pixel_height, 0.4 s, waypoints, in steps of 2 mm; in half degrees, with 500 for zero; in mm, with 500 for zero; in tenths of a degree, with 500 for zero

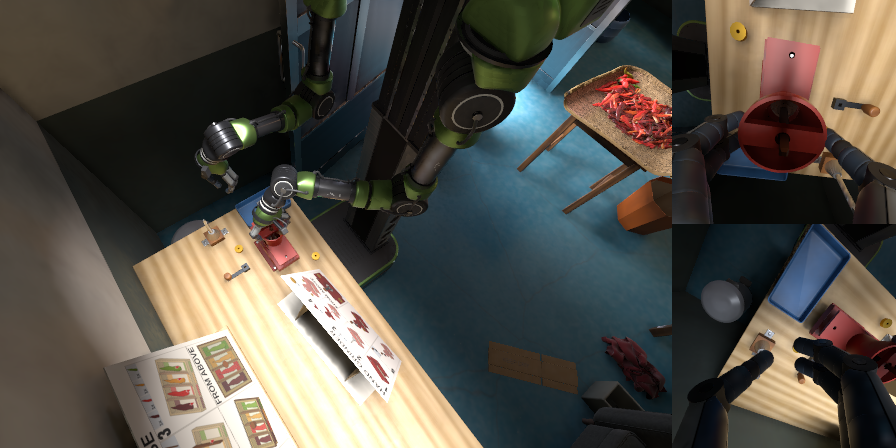R -289 921 547, 7 100 -7, 97 -8 -24, 20, tips 0 -19 145, 12 18 146, -12 18 147. L -135 985 425, 0 100 -1, -77 0 -64, 73, tips 0 45 145, 12 -45 147, -12 -45 147. Base. Camera 1963, 7 91 42, 100 -8 0

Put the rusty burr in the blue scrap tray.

R223184521t500500500i500500500m500500500 L267214546500500500485t500474496i500521498m500521498 B500500500
